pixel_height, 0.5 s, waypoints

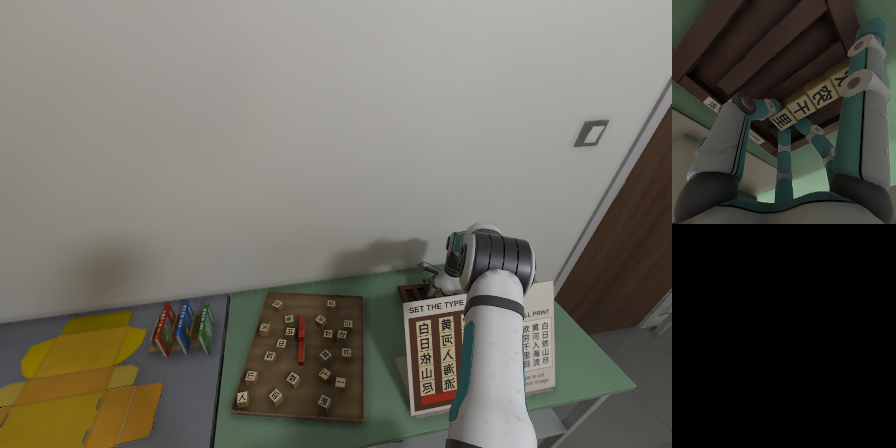R 361 830 699, 0 100 0, 100 0 7, 27, tips 0 -21 147, 103 -33 137, 13 18 147, -12 18 147, -102 -34 138. Base. Camera 876, 0 58 81, 100 0 0

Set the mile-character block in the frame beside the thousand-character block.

R443302047500500500502t500499500i501500500m501501500r499501500l500500500 B500500500
